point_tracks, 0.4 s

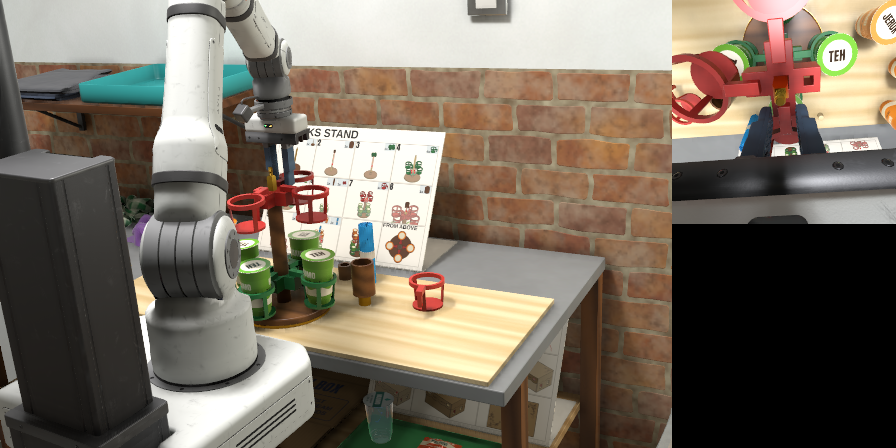R -101 -85 1673, 9 94 32, -86 -9 50, 23. Camera 714, -8 -94 -32
0: (274.0, 114.6, 1.634)
1: (290.6, 178.5, 1.663)
2: (271.4, 176.9, 1.684)

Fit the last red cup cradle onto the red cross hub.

0: (275.4, 104.5, 1.628)
1: (291.9, 168.9, 1.656)
2: (272.7, 167.4, 1.677)
